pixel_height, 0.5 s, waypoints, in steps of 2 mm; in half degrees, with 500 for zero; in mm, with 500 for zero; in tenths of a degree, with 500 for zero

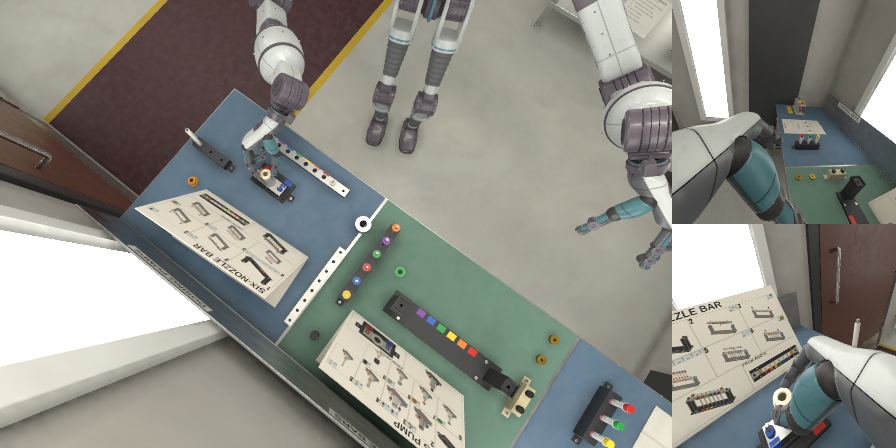R -233 1045 361, 8 74 -66, -99 1 -12, 17, tips 21 32 153, 23 82 155, 9 56 79. L 602 778 99, -31 77 -56, -87 0 49, 119, tips 21 14 152, 30 -130 154, 6 -130 154. Base. Camera 2014, -1 98 18, 100 1 0

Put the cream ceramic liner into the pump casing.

R264171484500500500511t500492500i499509500m500498506 L615243618t500500500i500500500m500500500 B500500500
